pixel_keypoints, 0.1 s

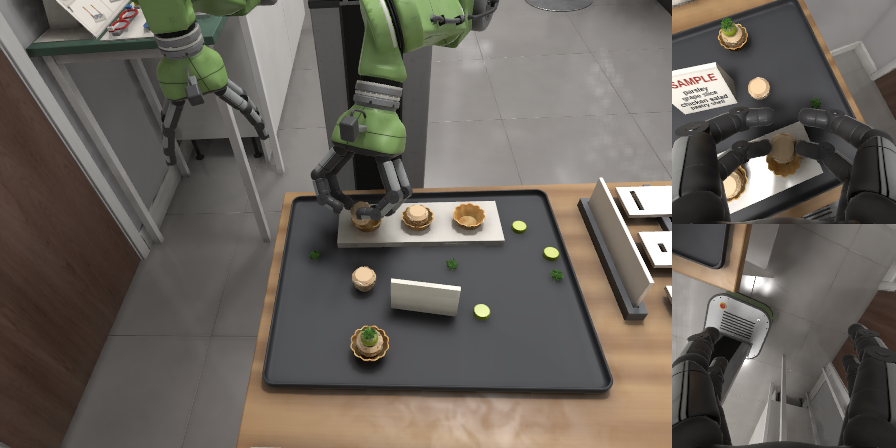R -192 -136 730, 10 67 73, -94 30 -14, 126, tips 18 -74 147, 18 74 147, -18 74 147, -18 -74 147. L 26 -11 636, -17 94 29, -89 -27 37, 20, tips 18 20 130, 18 -16 129, -18 -20 130, -18 20 130. Base. Camera 1413, -10 -67 -73

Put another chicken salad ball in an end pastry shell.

R355268500424353500334390500 L539353524509474525537486523t500500500i500500500m500503499r500497499 B500500500
